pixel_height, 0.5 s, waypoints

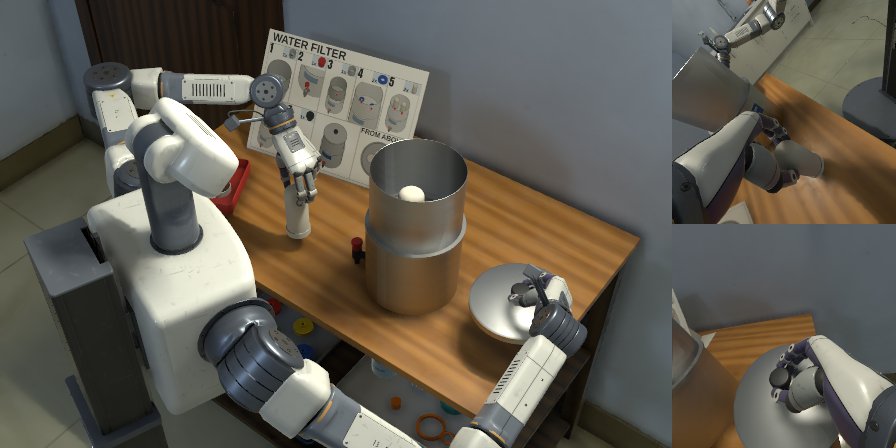R 327 1236 1100, -47 64 60, 79 0 61, 26, tips 14 26 124, 23 68 125, 6 66 125, -10 43 56, -22 41 51. L -111 1215 1372, 0 100 0, -58 0 81, 41, tips 15 -17 124, 24 -74 126, 6 -74 125, -10 -40 59, -21 -40 54. Camera 1370, -1 69 72, 100 2 0

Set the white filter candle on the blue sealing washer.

R521291134500500500485t503523493i499486496m501493498r500499500l500500500 L300147281500484500485t502473493i498514497m500513496r499498497l500498497
